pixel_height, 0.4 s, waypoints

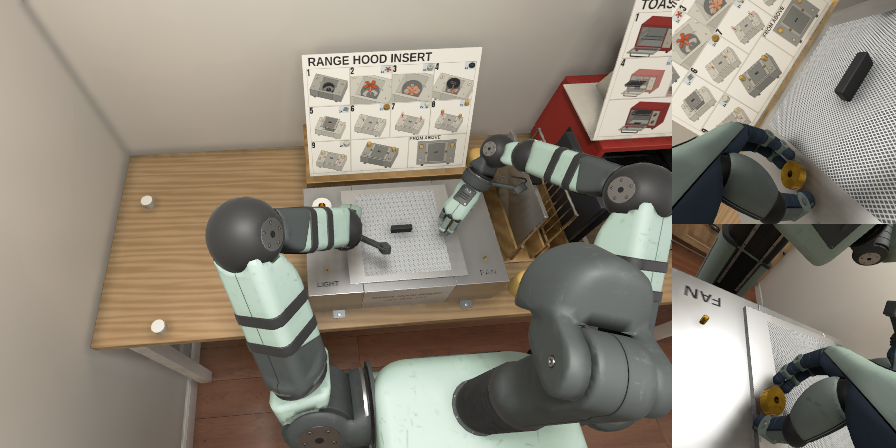R 288 831 463, -1 100 2, -68 0 -74, 35, tips 13 15 105, 20 63 106, 5 63 105, -8 34 55. L 47 830 439, 0 100 -1, -12 -1 -99, 36, tips 13 -15 104, 20 -63 106, 5 -63 105, -9 -34 55. Base. Camera 975, 1 87 49, 100 -1 0

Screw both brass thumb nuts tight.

R452223144500422499489t500506500i500494500m500495500r500501499 L352230146501421501491t500496500i500506500m500505500r500500500 B500500500
